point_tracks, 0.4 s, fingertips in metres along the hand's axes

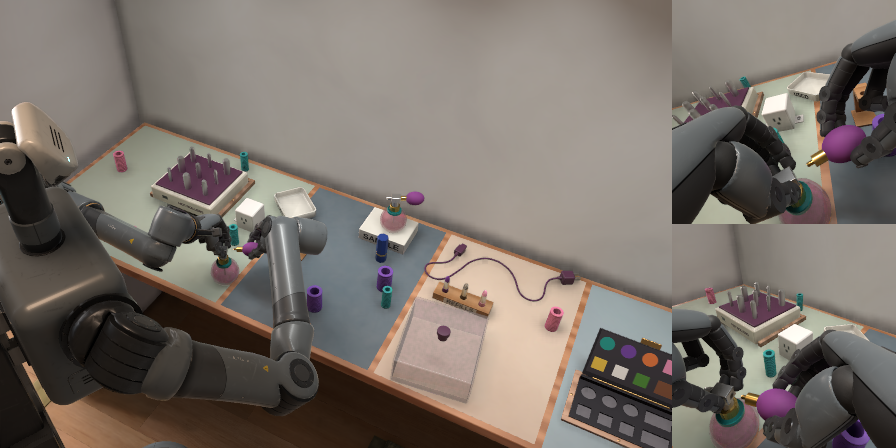R -194 56 1567, -63 56 53, 1 -68 73, 25, tips 17 25 123, 25 67 125, 6 66 124, -13 42 57. L -271 60 1572, 25 70 67, -9 71 -70, 11, tips 18 -35 123, 25 -64 124, 6 -62 124, -14 -43 56. Base. Camera 1230, 3 -73 -68
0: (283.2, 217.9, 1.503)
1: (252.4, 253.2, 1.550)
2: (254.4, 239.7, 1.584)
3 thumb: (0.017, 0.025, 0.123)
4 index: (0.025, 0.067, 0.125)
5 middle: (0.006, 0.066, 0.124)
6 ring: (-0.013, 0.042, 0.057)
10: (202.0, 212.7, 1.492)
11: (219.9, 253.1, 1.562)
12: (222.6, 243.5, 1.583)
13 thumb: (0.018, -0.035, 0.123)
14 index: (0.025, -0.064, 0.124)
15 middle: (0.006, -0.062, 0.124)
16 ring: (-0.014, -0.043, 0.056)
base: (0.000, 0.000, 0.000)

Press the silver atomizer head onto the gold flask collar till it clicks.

0: (280.7, 219.2, 1.509)
1: (250.4, 252.2, 1.562)
2: (251.8, 243.2, 1.584)
3 thumb: (0.020, 0.052, 0.114)
4 index: (0.024, 0.052, 0.121)
5 middle: (0.006, 0.053, 0.119)
6 ring: (-0.013, 0.041, 0.057)
10: (202.1, 211.7, 1.490)
11: (220.0, 250.7, 1.564)
12: (221.8, 244.6, 1.578)
13 thumb: (0.022, -0.071, 0.104)
14 index: (0.024, -0.045, 0.117)
15 middle: (0.006, -0.042, 0.115)
